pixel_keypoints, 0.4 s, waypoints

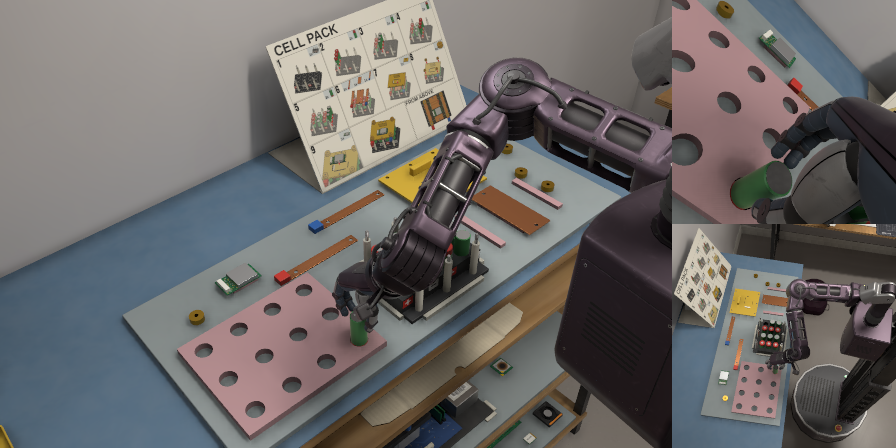R 33 137 1033, 5 76 65, -63 -48 61, 33, tips 13 16 105, 20 62 105, 5 63 105, -8 33 55, -18 33 50. Base. Camera 1708, -4 -76 -65

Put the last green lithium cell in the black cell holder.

R519549501529647506513626496t500512500i500489500m500489500r500500499l500500500 B500500500
